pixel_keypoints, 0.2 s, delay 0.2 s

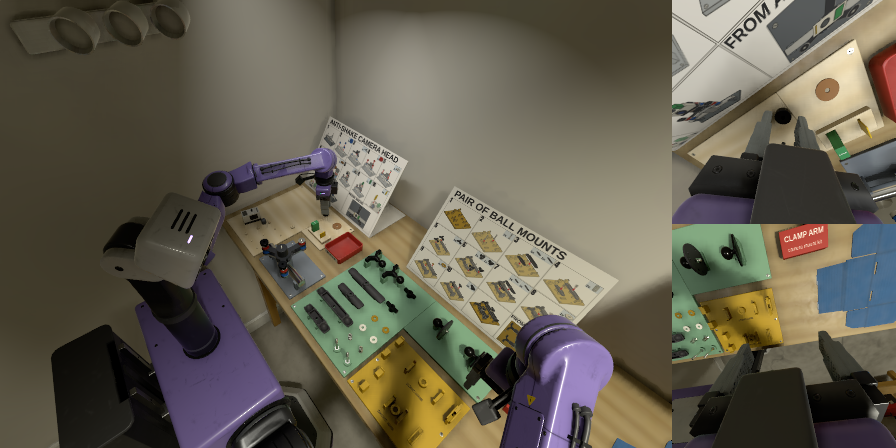R 272 306 514, 2 71 70, 61 55 -57, 94. L -38 -63 1164, 2 71 70, -14 70 -71, 35. Base. Camera 811, -2 -71 -70

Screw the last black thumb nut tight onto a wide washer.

R691733500 L488442512 B500500500
